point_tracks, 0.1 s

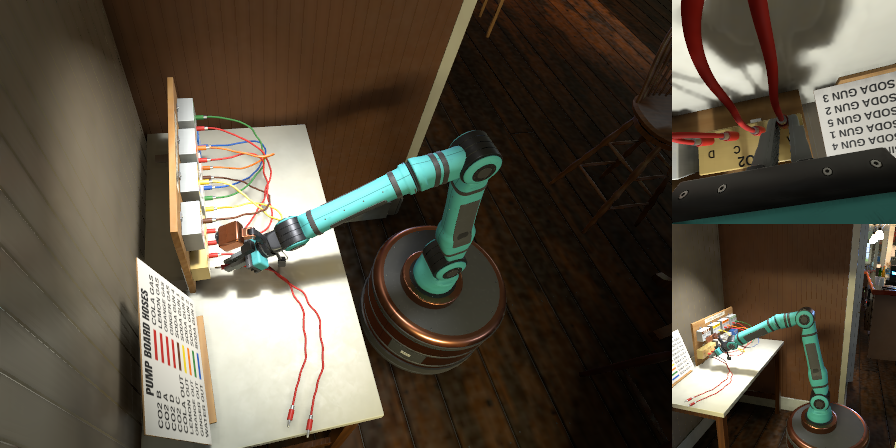R -318 122 1285, -86 43 27, 23 81 -54, 13. Camera 1229, 12 -58 -81
0: (261.1, 247.4, 1.252)
1: (227.5, 259.1, 1.294)
2: (228.6, 268.8, 1.276)

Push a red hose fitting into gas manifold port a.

0: (260.0, 247.3, 1.250)
1: (226.9, 261.1, 1.289)
2: (227.5, 266.9, 1.278)
